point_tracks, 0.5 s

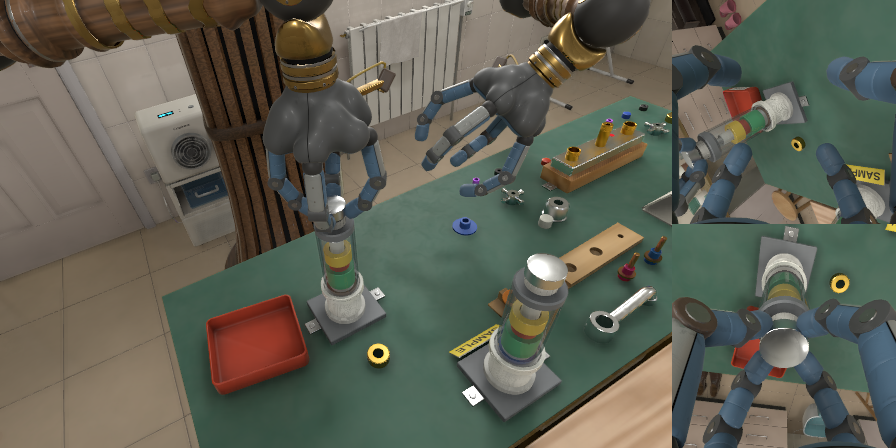R -8 -23 563, 10 73 67, -12 68 -72, 33, tips 0 -27 177, 28 1 177, -1 26 176, -25 0 176. L 184 -108 680, -60 58 55, 58 -16 80, 100, tips 0 60 179, 60 0 179, 0 -59 179, -59 0 179. Base. Camera 601, -10 -74 -67
0: (317.9, 129.0, 0.482)
1: (331.8, 194.0, 0.582)
2: (326.8, 219.0, 0.544)
3: (0.000, -0.027, 0.177)
4: (0.028, 0.001, 0.177)
5: (-0.001, 0.026, 0.176)
6: (-0.025, 0.000, 0.176)
10: (505.1, 105.1, 0.614)
11: (457.7, 157.4, 0.728)
12: (431.5, 159.6, 0.632)
13: (0.000, 0.060, 0.179)
14: (0.060, 0.000, 0.179)
15: (0.000, -0.059, 0.179)
16: (-0.059, 0.000, 0.179)
base: (0.000, 0.000, 0.000)

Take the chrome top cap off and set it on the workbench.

0: (316.2, 118.1, 0.473)
1: (329.8, 189.6, 0.567)
2: (326.3, 206.9, 0.541)
3: (0.000, 0.001, 0.159)
4: (-0.011, -0.002, 0.150)
5: (0.001, -0.011, 0.151)
6: (0.011, 0.000, 0.151)
10: (504.9, 104.9, 0.614)
11: (457.6, 157.2, 0.728)
12: (431.3, 159.5, 0.632)
15: (0.000, -0.060, 0.179)
16: (-0.060, 0.000, 0.179)
